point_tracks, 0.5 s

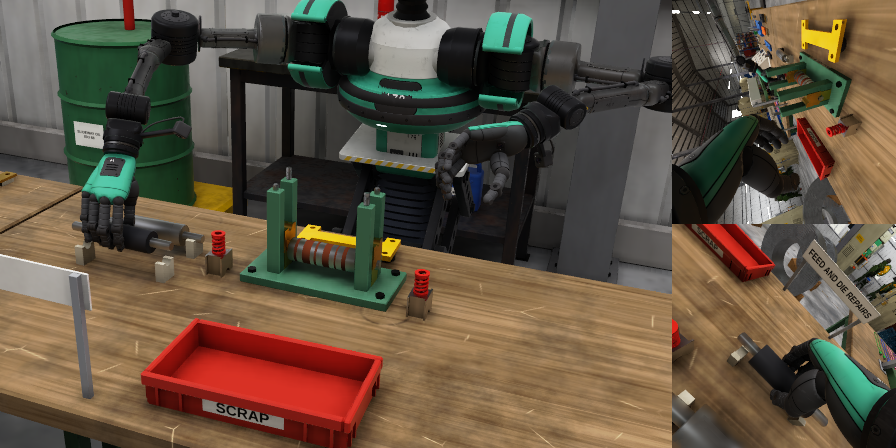R -363 21 1351, -3 91 41, -14 40 -91, 31, tips 17 26 124, 21 73 126, 4 70 125, -13 68 122, -28 86 110. L 204 -47 1227, -34 77 -54, 93 17 -33, 48, tips 15 -15 124, 21 -78 125, 4 -78 126, -13 -79 121, -28 -80 109. Base. Camera 637, 3 -91 -40
0: (115.8, 168.9, 1.302)
1: (127.2, 229.3, 1.374)
2: (115.8, 241.6, 1.328)
3: (0.017, 0.026, 0.124)
4: (0.021, 0.073, 0.126)
5: (0.004, 0.070, 0.125)
6: (-0.013, 0.068, 0.122)
7: (-0.028, 0.086, 0.110)
10: (485.4, 136.8, 1.292)
11: (489.1, 196.1, 1.216)
12: (445.8, 188.9, 1.239)
13: (0.015, -0.015, 0.124)
14: (0.021, -0.078, 0.125)
15: (0.004, -0.078, 0.126)
16: (-0.013, -0.079, 0.121)
17: (-0.028, -0.080, 0.109)
base: (0.000, 0.000, 0.000)

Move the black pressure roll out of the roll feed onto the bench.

0: (118.7, 182.8, 1.315)
1: (127.7, 243.6, 1.380)
2: (119.9, 252.5, 1.348)
3: (0.019, 0.062, 0.109)
4: (0.021, 0.056, 0.121)
5: (0.004, 0.058, 0.121)
6: (-0.012, 0.062, 0.120)
7: (-0.027, 0.086, 0.109)
10: (486.0, 136.5, 1.292)
11: (489.7, 195.6, 1.217)
12: (446.2, 188.4, 1.239)
14: (0.021, -0.079, 0.125)
15: (0.004, -0.079, 0.126)
17: (-0.028, -0.081, 0.109)
